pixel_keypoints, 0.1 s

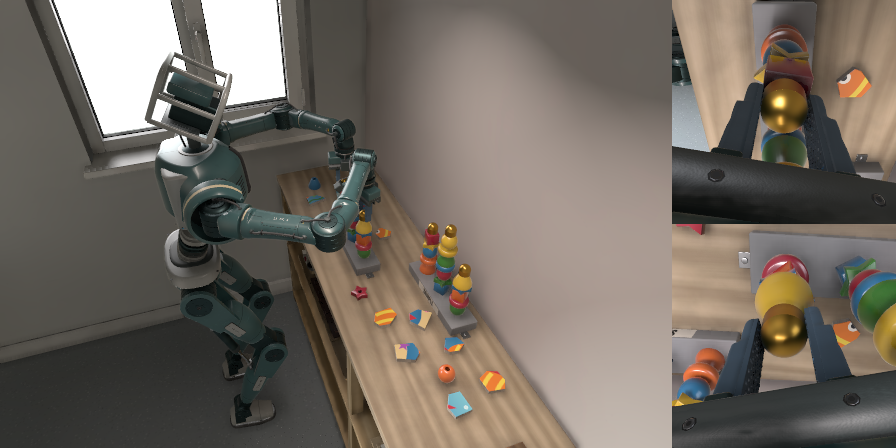R 91 -30 1541, 3 78 62, -56 -50 66, 32. L 31 -146 1689, 2 78 63, 100 -7 5, 32. Base. Camera 1166, -3 -78 -63

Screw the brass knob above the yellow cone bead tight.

R527440500528492501526480500 L507395501513440496502436506 B500500500
